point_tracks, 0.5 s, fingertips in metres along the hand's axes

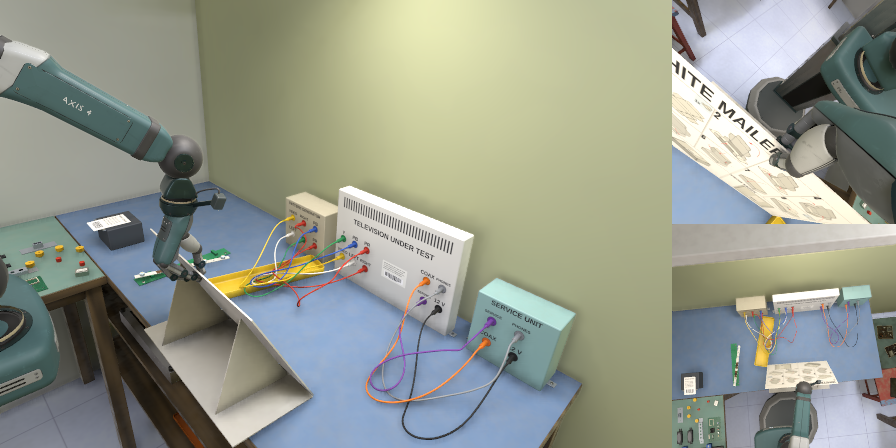R -276 98 847, 30 64 71, -67 67 -32, 0, tips 16 38 124, 22 50 126, 5 51 125. Base. Camera 720, 5 -90 -43
0: (159.7, 234.6, 0.762)
1: (199.2, 269.0, 0.850)
2: (191.3, 276.1, 0.843)
3 thumb: (0.016, 0.038, 0.124)
4 index: (0.022, 0.050, 0.126)
5 middle: (0.005, 0.051, 0.125)
base: (0.000, 0.000, 0.000)

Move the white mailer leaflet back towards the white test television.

0: (173.6, 219.2, 0.767)
1: (211.7, 255.0, 0.855)
2: (203.8, 262.1, 0.848)
3 thumb: (0.018, 0.062, 0.113)
4 index: (0.019, 0.034, 0.118)
5 middle: (0.005, 0.043, 0.120)
